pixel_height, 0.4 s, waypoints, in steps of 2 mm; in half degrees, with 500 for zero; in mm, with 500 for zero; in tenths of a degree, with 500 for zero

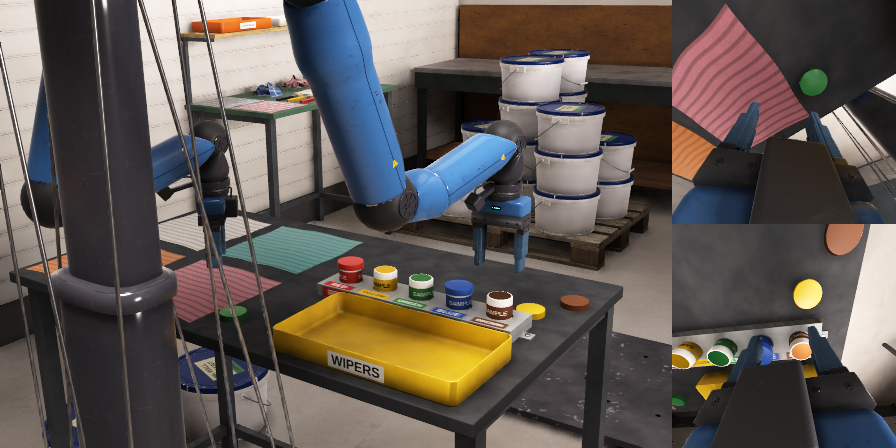R 284 527 1443, -1 100 0, 85 1 -53, 66. L -245 527 1520, -1 100 1, 4 1 -100, 68. Base. Camera 1485, -1 30 96, 100 3 0

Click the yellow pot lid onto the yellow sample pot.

R531273465500508499500 L228278462499507499500 B500500500
